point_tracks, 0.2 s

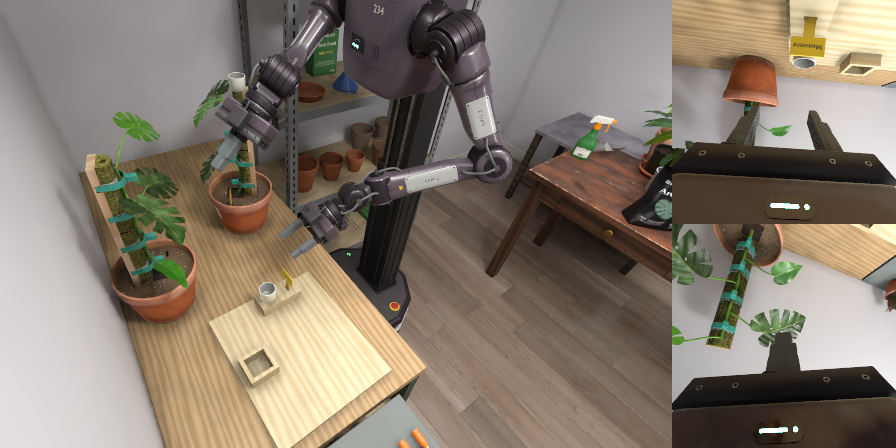R -232 -120 720, -59 81 3, 79 58 -22, 0. L -121 54 952, -80 60 -3, 50 64 -58, 62. Base. Camera 1665, 8 -73 -68
0: (253.2, 112.8, 0.717)
1: (214.5, 159.7, 0.722)
2: (221.7, 165.2, 0.718)
10: (325.3, 216.0, 0.955)
11: (295.5, 254.3, 0.928)
12: (282.1, 233.2, 0.975)
base: (0.000, 0.000, 0.000)

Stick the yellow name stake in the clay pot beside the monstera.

0: (270.0, 124.3, 0.751)
1: (233.6, 168.2, 0.768)
2: (239.8, 173.7, 0.762)
10: (332.4, 224.2, 0.993)
11: (306.6, 262.7, 0.958)
12: (291.0, 243.3, 1.005)
